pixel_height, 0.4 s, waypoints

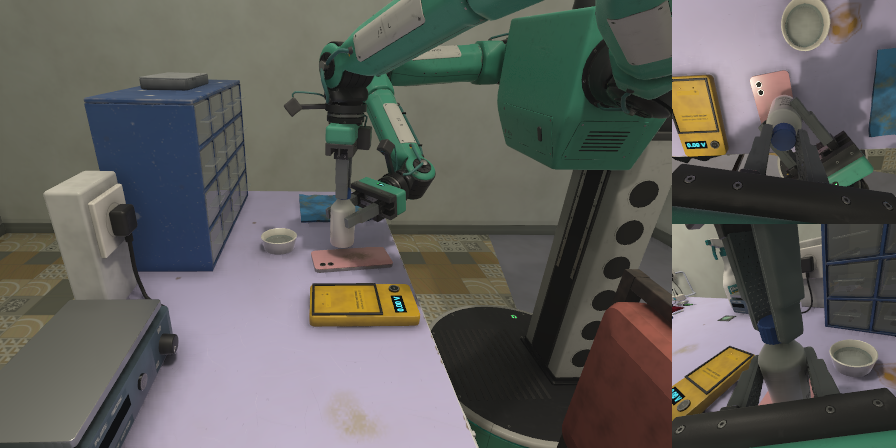R 17 286 672, -76 18 -63, -64 0 77, 45. L 19 233 675, 0 100 0, 18 0 98, 27. Camera 375, 1 41 91, 100 -3 0

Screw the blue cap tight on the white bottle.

R341215091500480500490 L342188141501594499490
